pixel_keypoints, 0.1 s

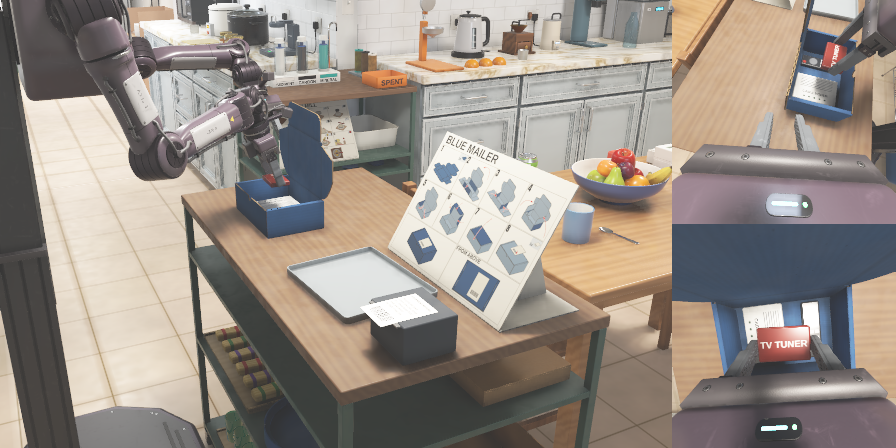R -156 -120 1809, 29 83 48, 41 34 -84, 74. L -170 -240 1985, 40 89 -21, -80 23 -55, 30. Base. Camera 1545, -1 -93 -38

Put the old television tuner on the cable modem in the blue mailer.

R418359519428414516439428521 L422315500431372500446368500 B500500500
